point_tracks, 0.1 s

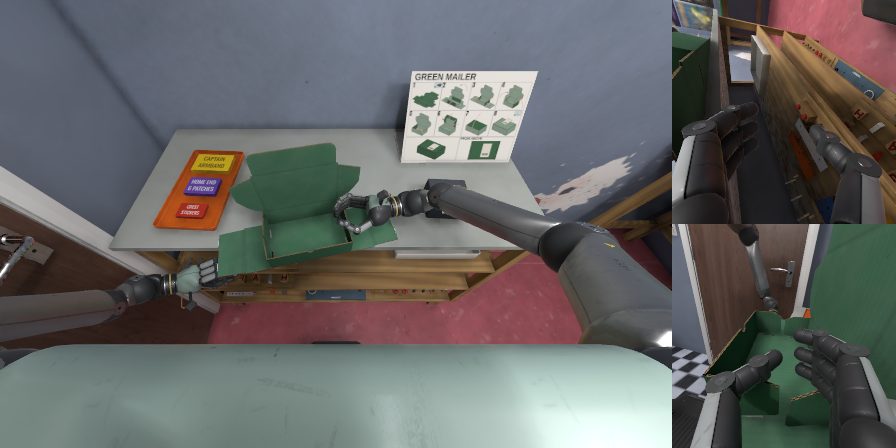R 10 -17 676, -98 20 -6, -21 -92 34, 13, tips 0 -11 139, 23 20 144, 0 19 144, -23 20 144. L -344 164 770, 84 -6 55, -39 63 67, 59, tips 0 39 145, 23 -38 147, 0 -37 147, -23 -37 147. Base. Head 0 57. Camera 1466, 0 -54 -84
0: (379.0, 208.7, 0.683)
1: (339.9, 222.3, 0.670)
2: (337.4, 212.0, 0.681)
3: (0.000, -0.011, 0.139)
4: (0.023, 0.020, 0.144)
5: (0.000, 0.019, 0.144)
6: (-0.023, 0.020, 0.144)
10: (186.4, 280.4, 0.704)
11: (228.7, 278.9, 0.796)
12: (230.9, 267.1, 0.744)
13: (0.000, 0.039, 0.145)
14: (0.023, -0.038, 0.147)
15: (0.000, -0.037, 0.147)
16: (-0.023, -0.037, 0.147)
base: (0.000, 0.000, 0.000)
head: (0.000, 0.994)

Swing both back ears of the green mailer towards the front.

0: (378.8, 209.8, 0.687)
1: (340.7, 226.5, 0.670)
2: (336.7, 210.1, 0.688)
3: (0.000, -0.025, 0.144)
4: (0.023, 0.027, 0.146)
5: (0.000, 0.026, 0.146)
6: (-0.023, 0.027, 0.146)
10: (186.5, 280.3, 0.705)
11: (228.7, 278.9, 0.797)
12: (230.9, 266.9, 0.744)
13: (0.000, 0.040, 0.145)
15: (0.000, -0.038, 0.147)
16: (-0.023, -0.038, 0.147)
